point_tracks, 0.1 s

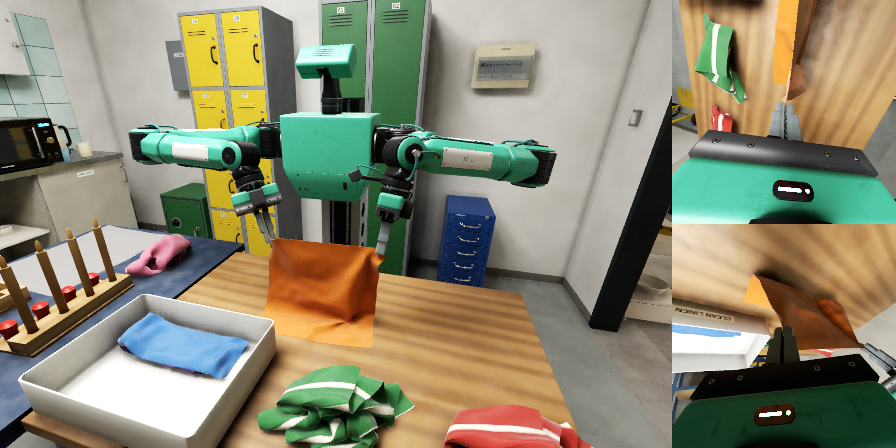R -159 32 767, 33 94 1, 90 -32 31, 2. L 100 54 695, -20 97 15, 27 -10 96, 2. Base. Camera 516, 0 -93 -38
0: (252.3, 189.6, 0.766)
1: (264.6, 238.0, 0.764)
2: (273.4, 234.9, 0.771)
10: (393.1, 193.9, 0.677)
11: (381.1, 246.8, 0.705)
12: (379.8, 248.5, 0.685)
base: (0.000, 0.000, 0.000)

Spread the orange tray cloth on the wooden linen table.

0: (257.4, 194.8, 0.792)
1: (269.0, 241.7, 0.791)
2: (278.6, 238.3, 0.799)
10: (393.9, 199.9, 0.702)
11: (382.2, 250.5, 0.732)
12: (381.0, 252.3, 0.712)
